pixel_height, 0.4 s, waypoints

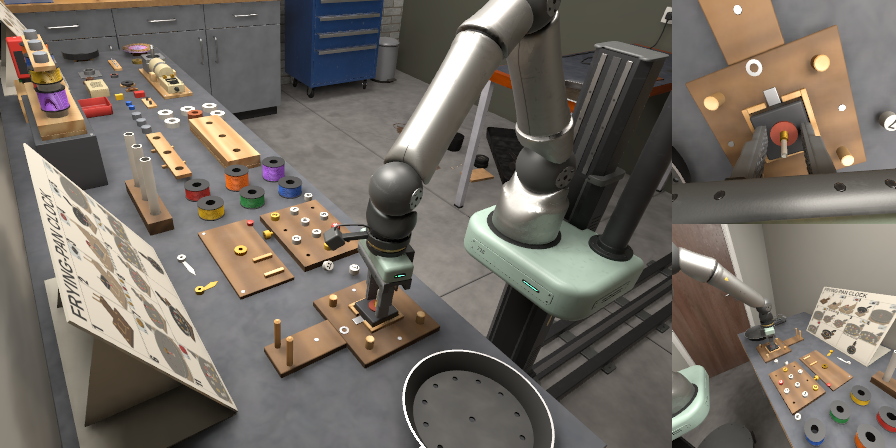R 104 560 577, -1 100 0, -31 0 95, 34. Camera 600, 3 57 82, 100 -6 0

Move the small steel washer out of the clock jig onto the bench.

R374297052500500500496
